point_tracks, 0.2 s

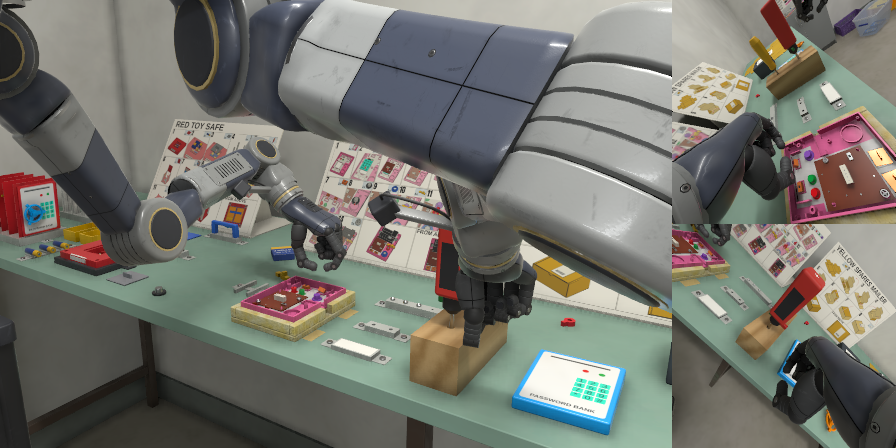R 163 134 683, 1 96 27, 41 -25 88, 4, tips 18 33 106, 18 61 108, 6 44 74, -10 40 66, -21 39 59. L -25 86 1058, 12 98 18, -89 3 45, 5, tips 18 -33 106, 18 -61 108, 6 -43 73, -10 -41 64, -21 -39 57. Base. Camera 428, -1 -96 -27
0: (482.8, 240.0, 0.651)
1: (474.6, 344.0, 0.672)
2: (478.9, 335.1, 0.693)
3: (0.018, 0.033, 0.106)
4: (0.018, 0.061, 0.108)
5: (0.006, 0.044, 0.074)
6: (-0.010, 0.040, 0.066)
7: (-0.021, 0.039, 0.059)
10: (312.2, 205.4, 1.036)
11: (314.8, 271.3, 1.063)
12: (326.9, 271.4, 1.052)
13: (0.018, -0.033, 0.106)
14: (0.018, -0.061, 0.108)
15: (0.006, -0.043, 0.073)
16: (-0.010, -0.041, 0.064)
17: (-0.021, -0.039, 0.057)
base: (0.000, 0.000, 0.000)

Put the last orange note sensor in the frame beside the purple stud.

0: (482.7, 240.0, 0.651)
1: (474.5, 344.0, 0.672)
2: (478.8, 335.1, 0.694)
3: (0.018, 0.032, 0.106)
6: (-0.010, 0.041, 0.065)
10: (312.1, 205.2, 1.036)
11: (314.7, 271.1, 1.063)
12: (326.8, 271.3, 1.052)
13: (0.018, -0.032, 0.106)
15: (0.006, -0.044, 0.073)
16: (-0.010, -0.041, 0.066)
17: (-0.021, -0.039, 0.059)
base: (0.000, 0.000, 0.001)
